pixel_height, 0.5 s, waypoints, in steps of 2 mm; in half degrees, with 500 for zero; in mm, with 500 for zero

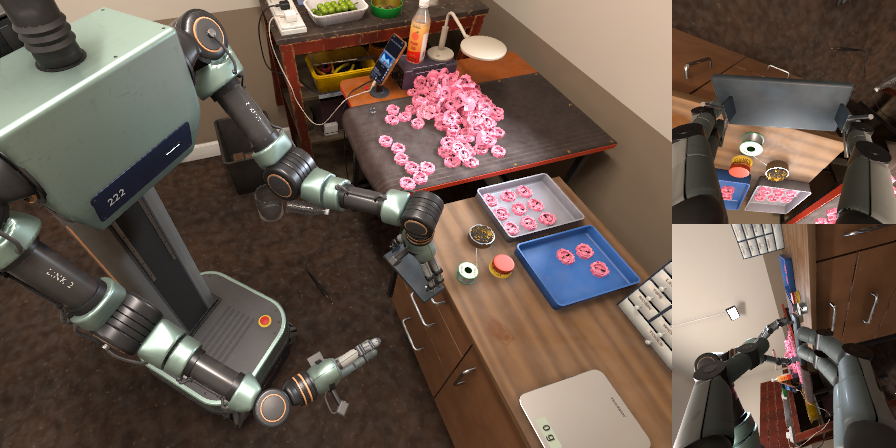R 69 825 310, 84 9 54, -17 98 11, 31, tips 0 -25 146, 12 22 146, -12 23 147. L 192 832 523, 11 99 12, -57 -4 82, 126, tips 0 76 145, 12 -73 146, -12 -73 146. Camera 1605, 0 79 62, 100 1 0

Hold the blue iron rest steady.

R382341387500500500497t500502500i500500500m500499500 L406299398503506507490t500470507i500523505m500523506
